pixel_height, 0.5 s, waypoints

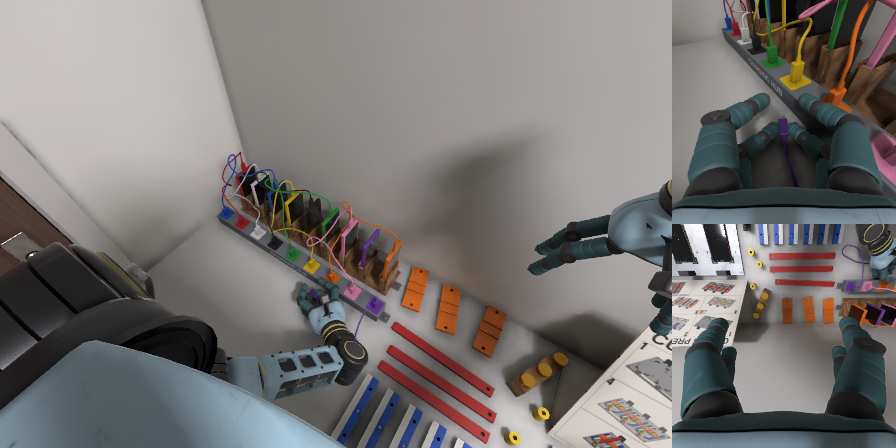R 319 346 188, 0 100 0, -82 0 57, 112, tips 19 -66 131, 19 66 131, -19 66 131, -19 -66 131. L -56 743 384, -35 31 88, 93 1 37, 28, tips 19 22 131, 19 -22 132, -19 -12 131, -19 11 131. Base. Camera 773, 0 78 63, 100 0 0

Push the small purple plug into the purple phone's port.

R598282427 L314285068499506500501t500500500i500500500m500513494r500488495 B500500500
